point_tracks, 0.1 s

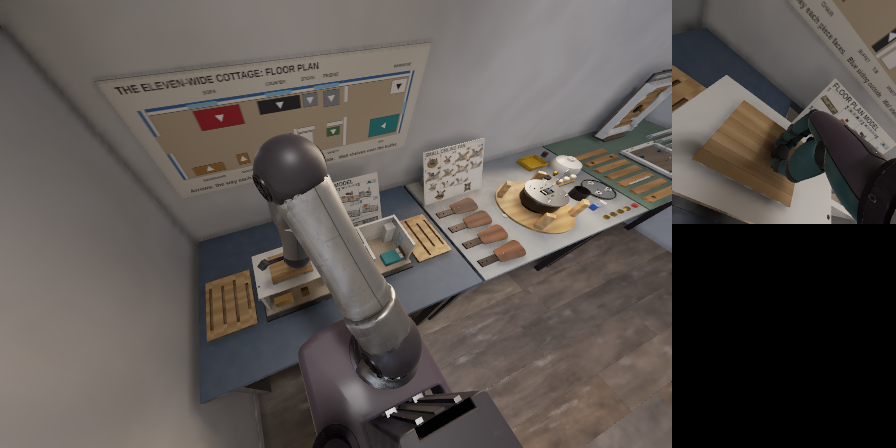R -157 132 849, 2 60 80, -36 -74 57, 18, tips 16 29 125, 22 63 128, 4 60 128, -10 40 66, -21 39 60. Base. Camera 944, 0 -62 -78
0: (287.5, 240.6, 0.753)
1: (294.8, 262.0, 0.838)
2: (292.3, 253.7, 0.860)
3: (0.016, 0.029, 0.125)
4: (0.022, 0.063, 0.128)
5: (0.004, 0.060, 0.128)
6: (-0.010, 0.040, 0.066)
7: (-0.021, 0.039, 0.060)
base: (0.000, 0.000, 0.000)

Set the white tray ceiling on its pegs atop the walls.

0: (287.5, 240.8, 0.755)
1: (294.3, 260.4, 0.844)
2: (292.8, 255.4, 0.857)
3: (0.016, 0.044, 0.121)
4: (0.021, 0.055, 0.127)
5: (0.004, 0.051, 0.125)
